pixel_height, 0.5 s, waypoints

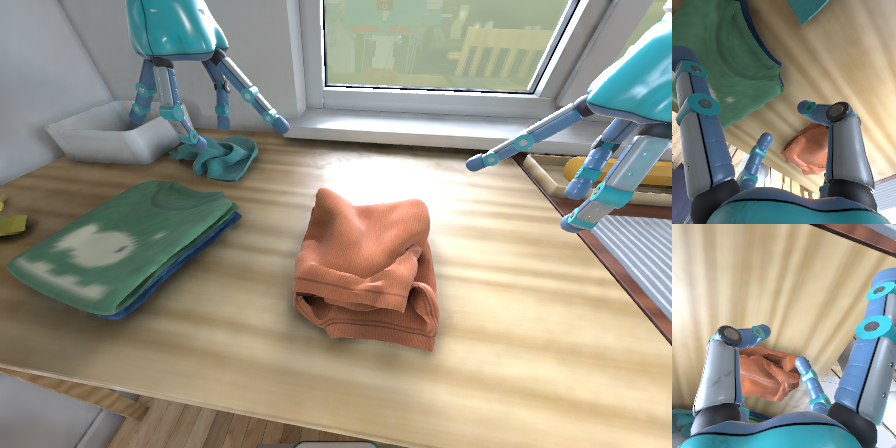R 219 131 174, -1 100 -1, -62 -1 -78, 44, tips 0 -29 123, 96 0 108, 0 28 123, -92 0 112. L -155 113 300, 0 100 0, 15 0 99, 44, tips 0 29 123, 95 0 109, 0 -28 123, -93 0 111. Base. Head 0 42. Camera 258, 0 67 74, 100 0 0

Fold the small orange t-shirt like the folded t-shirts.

R577202126500500500499t500501500i500500500m500500500r497500497 L285136132495500501498t500498500i501500499m500502500r497500497 B500500500 E500500
